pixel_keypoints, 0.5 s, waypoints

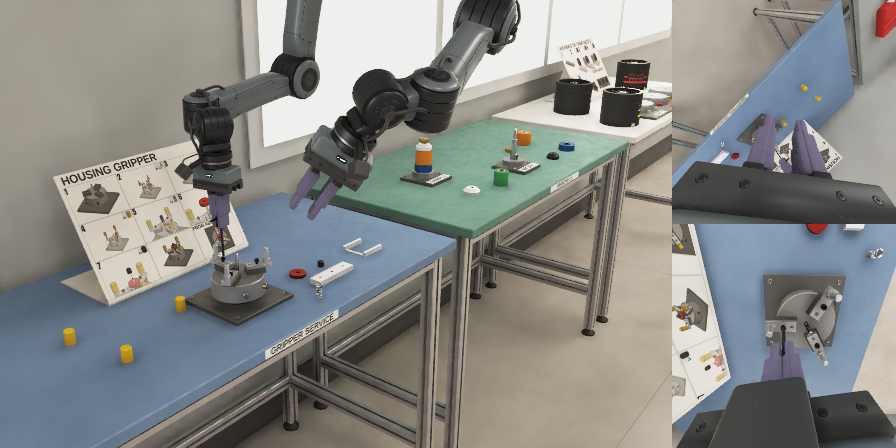R -247 -7 1554, 2 93 36, 88 16 -45, 4. L -48 -30 1137, -54 72 44, -84 -49 -23, 22. Base. Camera 727, -1 -93 -36

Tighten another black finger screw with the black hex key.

R380413499381493497388494502 L510383500 B500500500
